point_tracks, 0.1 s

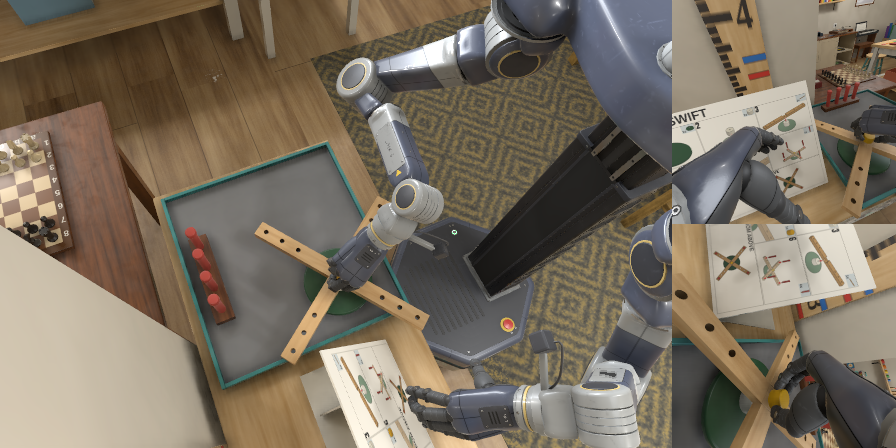R 12 97 927, -41 17 90, -48 80 -37, 20, tips 15 27 124, 24 60 125, 6 63 125, -10 43 56, -22 42 51. L 176 252 744, -23 -5 97, 91 -36 19, 96, tips 15 12 123, 21 -106 124, 4 -106 125, -13 -107 122, -28 -104 102. Base. Camera 985, 4 -39 -92
0: (369.2, 265.6, 0.820)
1: (345.4, 262.8, 0.935)
2: (336.2, 279.3, 0.920)
3: (0.015, 0.027, 0.124)
4: (0.024, 0.060, 0.125)
5: (0.006, 0.063, 0.125)
6: (-0.010, 0.043, 0.056)
7: (-0.022, 0.042, 0.051)
10: (483.9, 411.8, 0.628)
11: (474.3, 363.5, 0.756)
12: (412.2, 393.9, 0.733)
13: (0.015, 0.012, 0.123)
14: (0.021, -0.106, 0.124)
15: (0.004, -0.106, 0.125)
16: (-0.013, -0.107, 0.122)
17: (-0.028, -0.104, 0.102)
base: (0.000, 0.000, 0.000)

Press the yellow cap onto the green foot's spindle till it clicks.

0: (369.0, 266.6, 0.824)
1: (343.6, 266.8, 0.936)
2: (338.0, 276.8, 0.927)
3: (0.017, 0.050, 0.116)
4: (0.022, 0.049, 0.121)
5: (0.005, 0.052, 0.120)
7: (-0.021, 0.041, 0.051)
10: (483.9, 411.6, 0.628)
11: (474.3, 363.4, 0.756)
12: (412.2, 393.8, 0.733)
